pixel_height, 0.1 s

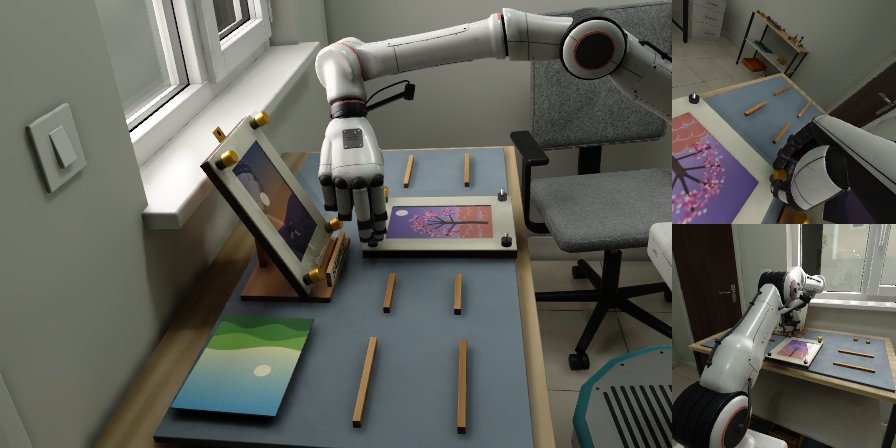R 5 563 1048, 0 100 2, 0 2 -100, 14, tips 21 48 177, 34 83 178, 9 84 178, -14 57 91, -30 56 82. Base. Camera 632, -5 47 88, 99 10 0

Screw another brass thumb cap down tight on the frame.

R370226069500503500486t501510498i499496498m499494498r500500496l501501496
